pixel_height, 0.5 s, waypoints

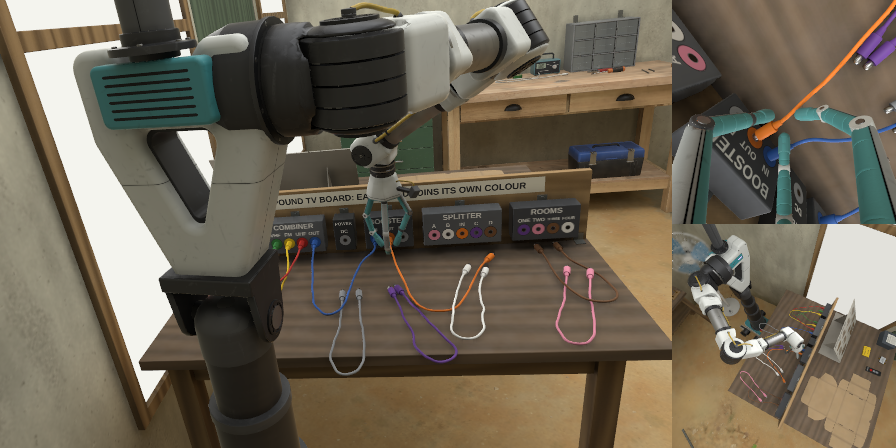R 70 553 1117, 1 99 15, -93 7 -37, 28, tips 0 -20 200, 19 11 200, -17 10 199. Base. Camera 616, -5 40 92, 99 11 0

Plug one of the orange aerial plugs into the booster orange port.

R388244061500500500499t500500500i499499499m500500500 B500500500
